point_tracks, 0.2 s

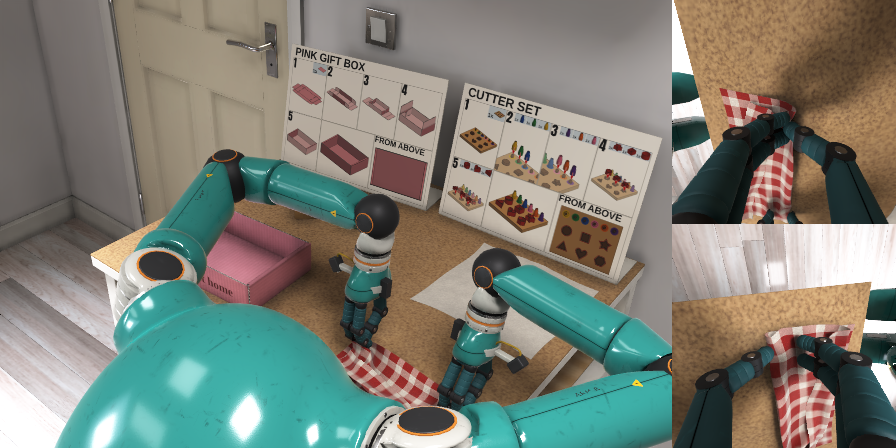R 200 284 1203, -15 91 38, -67 19 -72, 25, tips 0 -20 145, 12 22 147, -12 22 147. L 47 194 1310, -7 88 47, 68 -30 67, 0, tips 0 8 146, 12 -2 147, -12 0 146. Base. Camera 897, 0 -85 -53
0: (478.6, 338.3, 1.157)
1: (469.3, 398.0, 1.219)
2: (453.9, 408.3, 1.187)
3: (0.000, -0.020, 0.145)
4: (0.012, 0.022, 0.147)
5: (-0.012, 0.022, 0.147)
10: (368.8, 276.8, 1.254)
11: (366.0, 333.7, 1.316)
12: (358.3, 338.3, 1.303)
13: (0.000, 0.008, 0.146)
14: (0.012, -0.002, 0.147)
15: (-0.012, 0.000, 0.146)
base: (0.000, 0.000, 0.000)

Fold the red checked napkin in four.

0: (478.7, 340.0, 1.160)
1: (469.9, 399.3, 1.223)
2: (452.7, 410.7, 1.187)
3: (0.000, -0.023, 0.147)
4: (0.012, 0.019, 0.147)
5: (-0.012, 0.019, 0.147)
10: (368.9, 276.6, 1.254)
11: (366.1, 333.6, 1.317)
12: (358.5, 338.2, 1.303)
13: (0.000, -0.019, 0.129)
14: (0.012, 0.021, 0.134)
15: (-0.012, 0.020, 0.134)
